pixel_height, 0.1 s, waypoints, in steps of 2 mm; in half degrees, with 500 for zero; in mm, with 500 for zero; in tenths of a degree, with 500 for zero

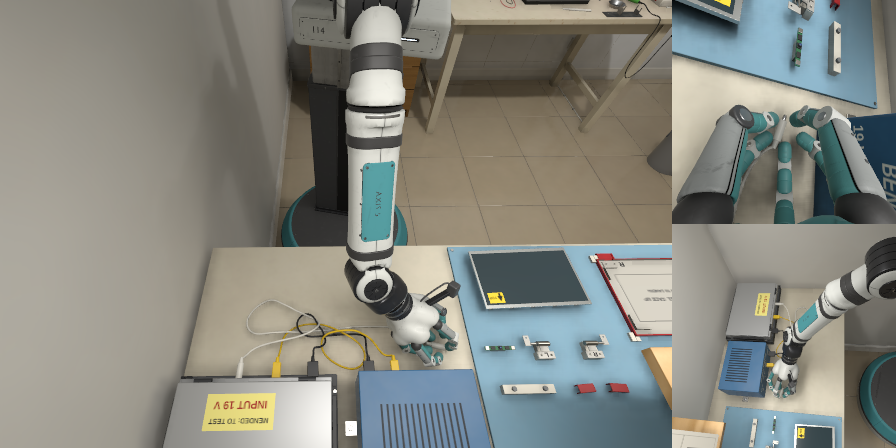R 210 701 182, 61 75 -24, -57 20 -80, 31, tips 0 -24 147, 23 -7 146, 14 20 147, -12 18 146, -21 -8 146. Base. Camera 1525, 0 82 57, 100 0 0

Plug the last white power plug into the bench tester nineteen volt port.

R433342409500500500502t500499500i500500500m501501500r498502501l498501501 B500500500
